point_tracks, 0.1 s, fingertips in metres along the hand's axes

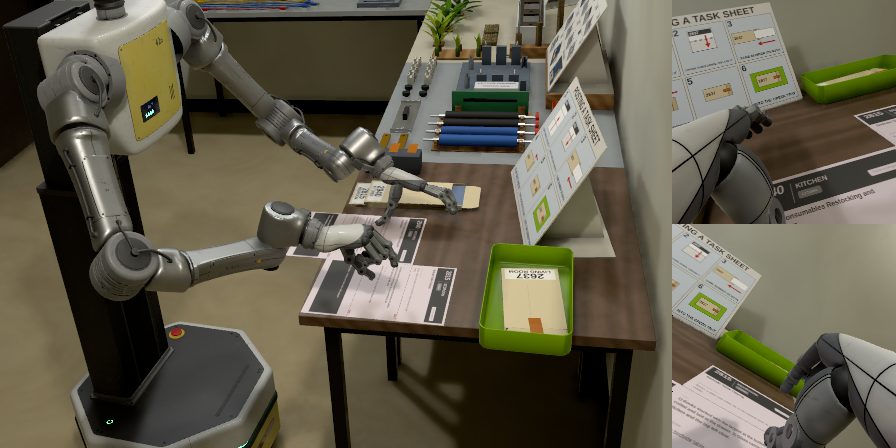R 94 90 1715, 62 72 33, 76 -42 -50, 26, tips 14 21 134, 16 80 135, 7 47 80, -11 44 71. L 190 0 1967, 15 99 5, -96 14 26, 104, tips 6 40 114, 25 -143 112, 6 -143 112, -12 -143 108. Base. Camera 1000, -7 -87 -49
0: (344.9, 224.9, 1.675)
1: (371.6, 270.6, 1.727)
2: (389.0, 261.9, 1.704)
3 thumb: (0.014, 0.021, 0.134)
4 index: (0.016, 0.080, 0.135)
5 middle: (0.007, 0.047, 0.080)
6 ring: (-0.011, 0.044, 0.071)
10: (407.4, 173.1, 1.961)
11: (389.7, 226.5, 1.983)
12: (440.7, 219.4, 1.951)
13 thumb: (0.006, 0.040, 0.114)
14 index: (0.025, -0.143, 0.112)
15 middle: (0.006, -0.143, 0.112)
16 ring: (-0.012, -0.143, 0.108)
base: (0.000, 0.000, 0.000)

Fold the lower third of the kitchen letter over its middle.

0: (316.6, 216.8, 1.731)
1: (349.7, 259.7, 1.771)
2: (364.2, 249.1, 1.746)
3 thumb: (0.014, 0.022, 0.134)
4 index: (0.016, 0.079, 0.135)
6 ring: (-0.011, 0.044, 0.070)
10: (406.7, 174.5, 1.964)
11: (389.7, 228.1, 1.985)
12: (440.6, 220.3, 1.953)
13 thumb: (0.006, 0.040, 0.115)
14 index: (0.025, -0.142, 0.111)
15 middle: (0.006, -0.142, 0.112)
base: (0.000, 0.000, -0.001)
